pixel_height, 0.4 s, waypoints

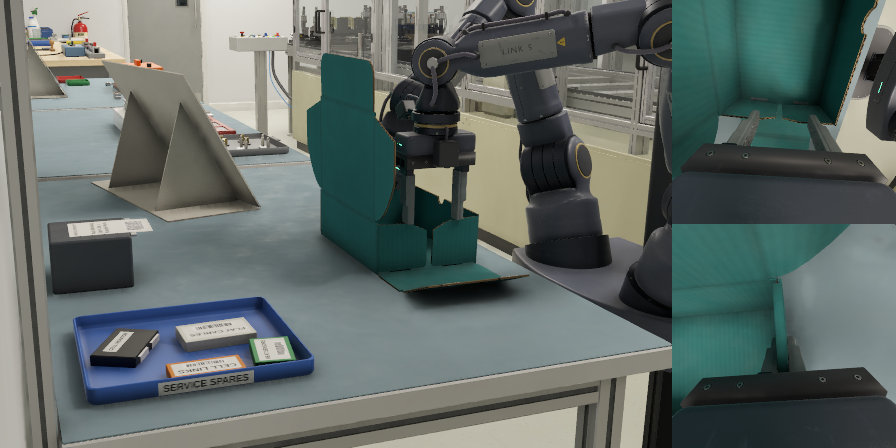R 36 370 1494, -45 87 -17, -35 0 94, 10. L 145 310 1274, 0 100 1, 93 0 36, 70. Base. Camera 397, 0 25 97, 100 0 0

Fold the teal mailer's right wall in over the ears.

R353218023499500502510 L428211094502491500502 B500500500
